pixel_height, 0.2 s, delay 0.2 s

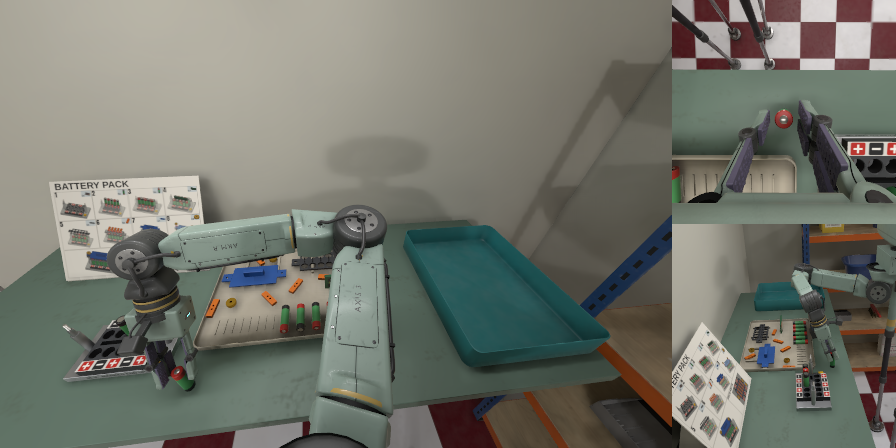R -306 491 198, 4 94 -33, -99 0 -10, 36. Base. Camera 557, 0 58 81, 100 0 0

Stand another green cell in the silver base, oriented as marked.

R176369073536500504500
